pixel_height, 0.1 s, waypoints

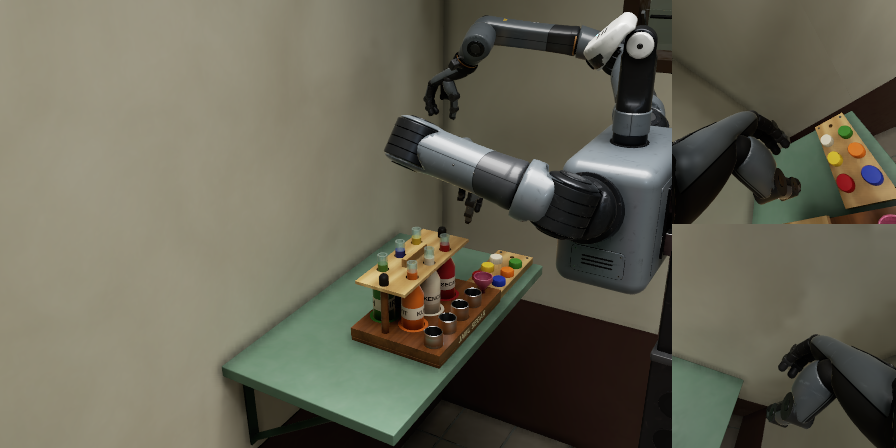R 256 555 1921, 0 100 0, -65 0 76, 50, tips 16 13 124, 27 80 125, 6 80 124, -13 40 66. L 301 757 1703, -7 99 9, -35 6 -93, 46, tips 16 -16 123, 26 -78 124, 6 -79 125, -13 -40 66. Base. Camera 960, -2 41 91, 100 5 0

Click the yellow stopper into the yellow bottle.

R441111404500500501499t500500500i500500500m500499500r500500500 L480225153497473495500t500501500i500500500m500500500r500500500 B500500501
